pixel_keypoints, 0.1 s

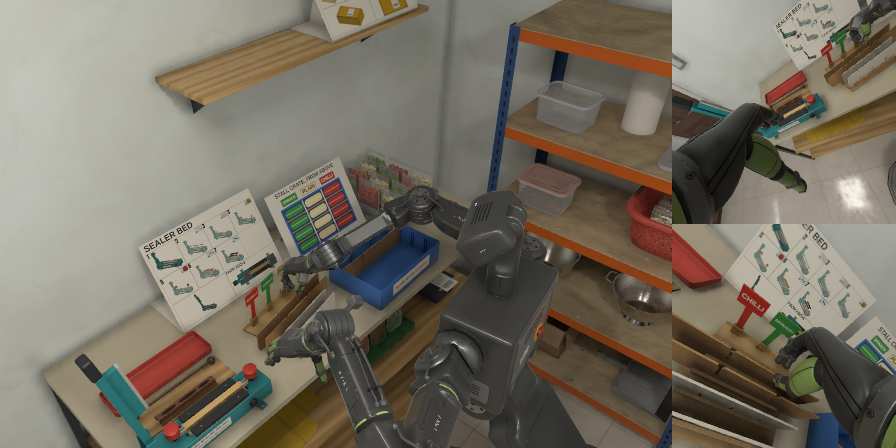R -127 197 1820, -6 76 65, -84 -39 38, 13, tips 15 33 124, 24 61 125, 6 61 125, -10 40 66, -22 39 59. L -74 307 1292, 4 80 60, 81 32 -48, 96, tips 15 12 123, 21 -106 124, 4 -106 125, -13 -107 122, -28 -104 102. Base. Camera 1361, -4 -80 -60

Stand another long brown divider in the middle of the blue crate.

R459559504463604503452595505t501500500i501500500m500500500r500500500l500500500 L461653500 B500500500
